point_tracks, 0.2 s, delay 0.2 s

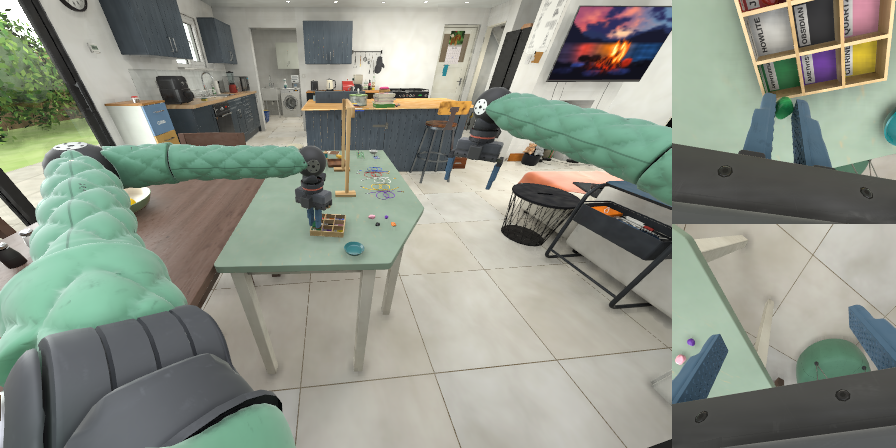R 415 -138 709, 0 83 55, 78 35 -53, 110. L -71 -4 756, 1 83 55, 86 28 -43, 16. Camera 469, 0 -83 -56
0: (479.7, 139.9, 0.643)
1: (445.0, 174.5, 0.743)
2: (489.7, 184.6, 0.675)
10: (311.9, 189.1, 0.690)
11: (318.5, 223.3, 0.748)
12: (309.7, 220.3, 0.764)

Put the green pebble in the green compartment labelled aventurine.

0: (479.7, 139.9, 0.642)
1: (445.0, 174.5, 0.743)
2: (489.7, 184.6, 0.674)
10: (312.8, 189.4, 0.707)
11: (319.0, 222.6, 0.766)
12: (310.9, 219.9, 0.780)
